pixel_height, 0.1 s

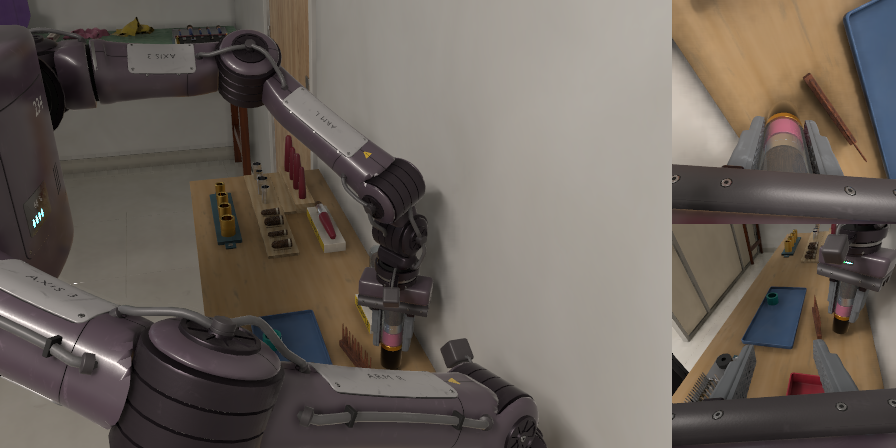R 75 564 600, -44 37 82, 88 0 48, 56. L 96 656 816, -1 100 0, -96 -1 27, 38. Base. Camera 718, 0 47 88, 100 0 0

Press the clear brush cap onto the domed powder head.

R390389155500500500500 L390332075500500500498 B500500500
